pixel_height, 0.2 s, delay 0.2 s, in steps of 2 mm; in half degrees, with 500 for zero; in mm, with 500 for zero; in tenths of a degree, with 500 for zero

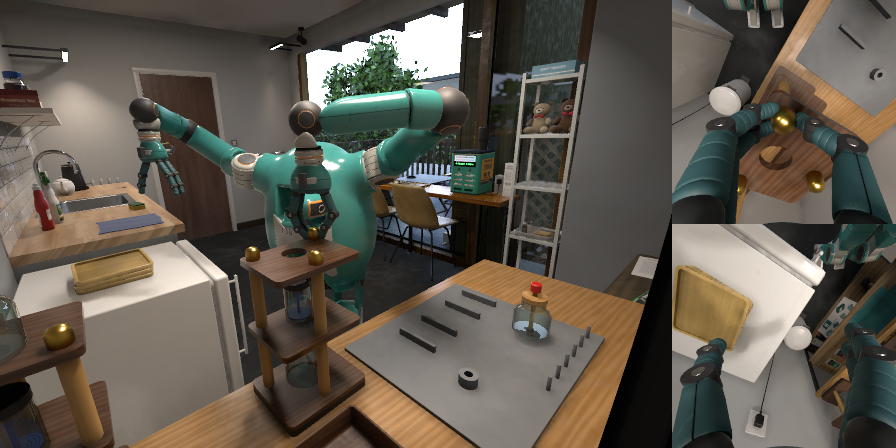R -557 157 1002, -1 100 0, 95 1 -31, 126, tips 0 -75 146, 12 74 147, -12 74 147. L -58 214 682, 0 100 0, 93 0 -36, 16, tips 0 19 145, 12 -13 146, -12 -15 146. Base. Camera 1315, -1 28 96, 100 5 0

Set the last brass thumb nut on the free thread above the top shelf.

R159189579 L313232549500512500485t500479491i500517493m500518493 B500500500
